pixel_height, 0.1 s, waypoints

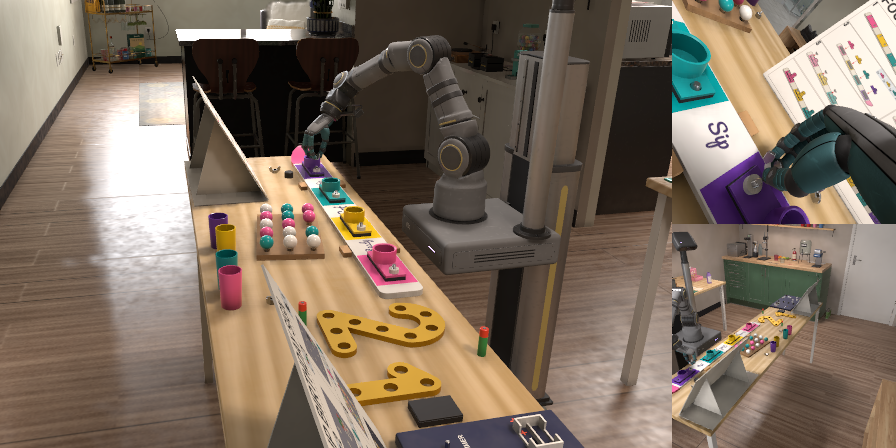R -46 511 1847, -1 100 -1, -83 -2 -56, 9, tips 13 28 104, 17 50 105, 3 50 105. Base. Camera 589, 1 36 93, 100 -2 0

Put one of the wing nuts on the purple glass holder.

R316158061500500500491t501511496i500494498m500496498 B500501500
